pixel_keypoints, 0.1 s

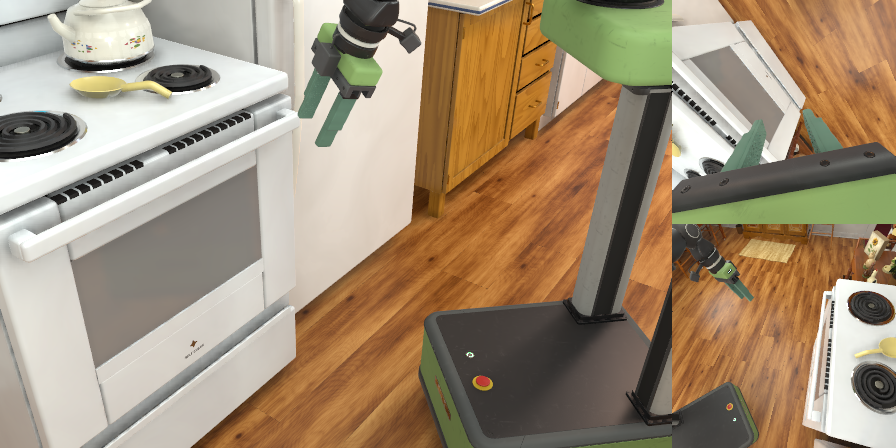R -30 -151 1058, -38 67 64, 44 74 -52, 54. Camera 1451, 1 -85 -52

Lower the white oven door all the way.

R479234529435296524456347534
